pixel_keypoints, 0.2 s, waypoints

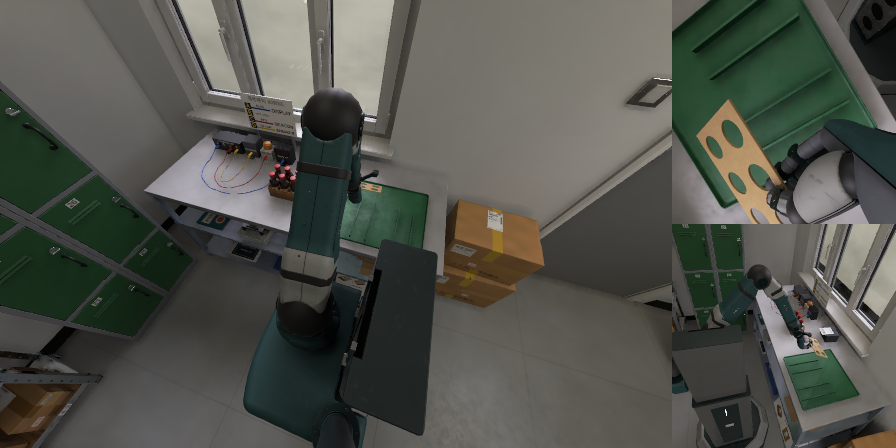R 88 -157 946, 10 -52 85, 7 85 52, 0, tips 15 42 122, 23 52 124, 5 53 123. Base. Head -72 54. Camera 1606, 0 -58 -81

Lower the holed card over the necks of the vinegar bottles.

R517461493518438489518444490t501514494i499494497m500494497 B500500500
